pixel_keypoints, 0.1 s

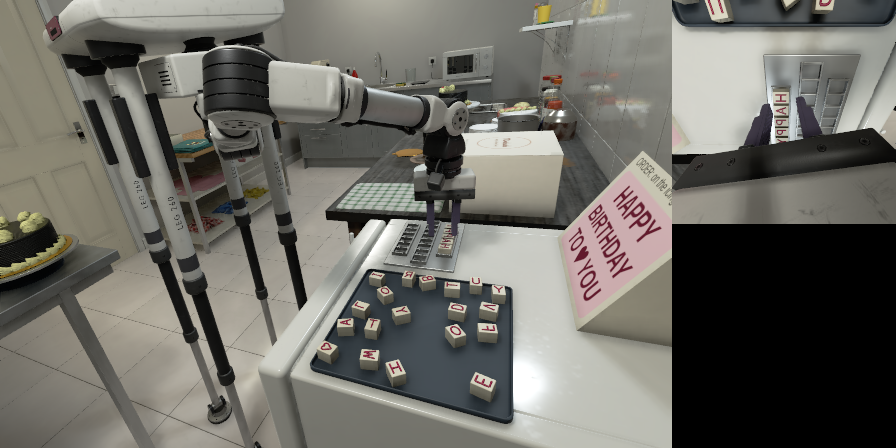R 220 10 728, 12 90 43, -98 2 22, 34. Base. Camera 409, -12 -90 -42

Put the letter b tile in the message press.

R599440429613527439585529429 B500500500
